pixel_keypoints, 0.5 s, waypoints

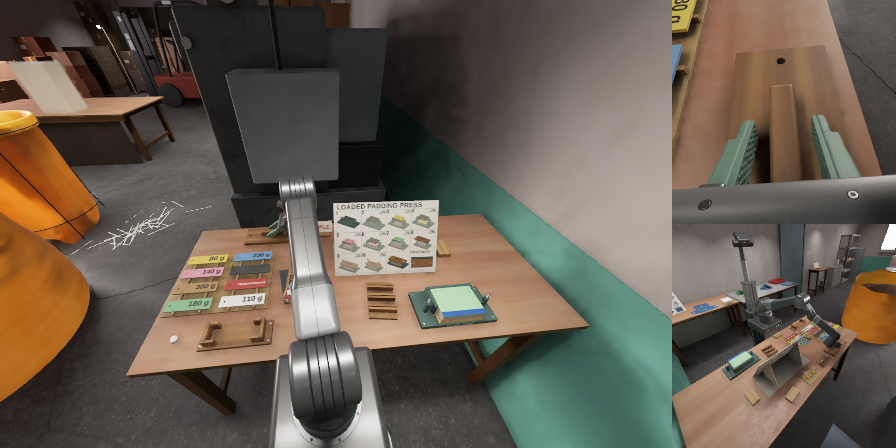R -316 36 1089, -81 48 32, -8 -64 76, 44. Base. Camera 763, 0 -77 -64

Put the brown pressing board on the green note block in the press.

R453492503434513516434508488 B500500500
